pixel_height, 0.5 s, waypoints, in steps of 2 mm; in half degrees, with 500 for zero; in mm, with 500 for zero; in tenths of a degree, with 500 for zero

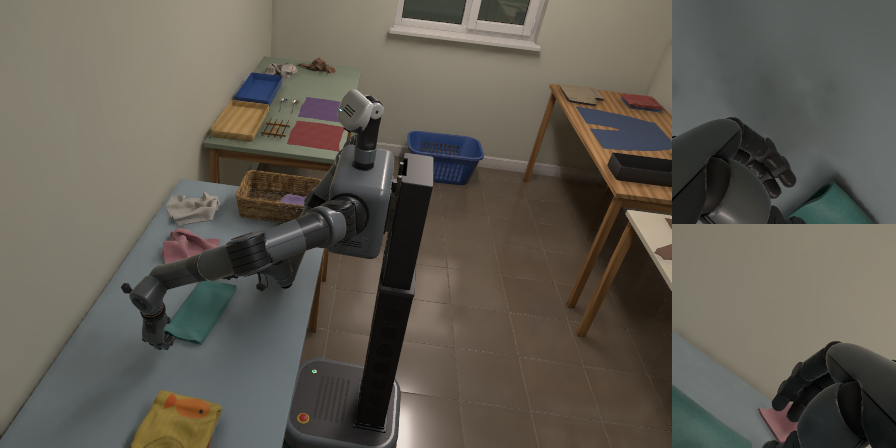R -288 1228 1433, -64 74 19, -72 -67 19, 27, tips 17 25 123, 25 69 125, 6 69 124, -15 69 121. L -404 1223 1152, 22 66 72, 19 -75 63, 27, tips 17 -25 124, 25 -69 125, 6 -69 124, -14 -68 121. Base. Camera 2098, 5 57 82, 100 -9 0

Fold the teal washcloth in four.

R217262451497479480516t500492500i501508500m500508500r499508500 L175317462466555522516t500508500i501492500m500492500r499491500 B500500500
